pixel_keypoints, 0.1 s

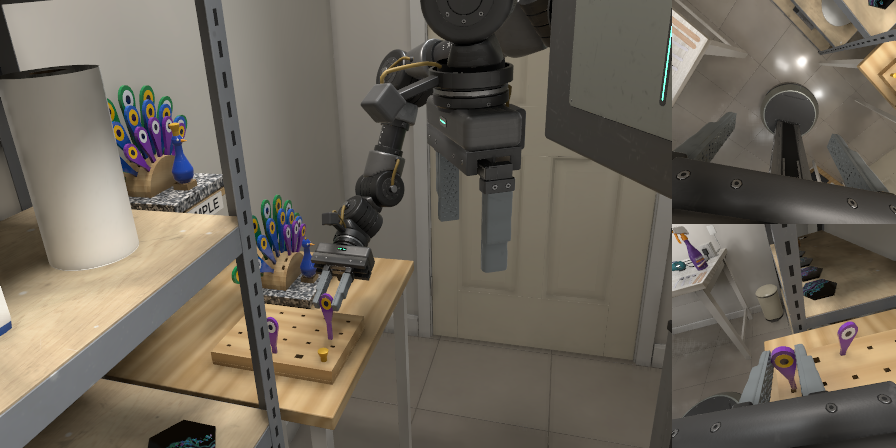R -16 144 1071, -31 74 -59, -92 -8 38, 27. L 125 6 548, 8 92 38, -14 -37 92, 110. Base. Camera 663, -8 -92 -38

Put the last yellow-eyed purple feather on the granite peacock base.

R511505484486581502477576494 L633318500610472500659551500 B500500500
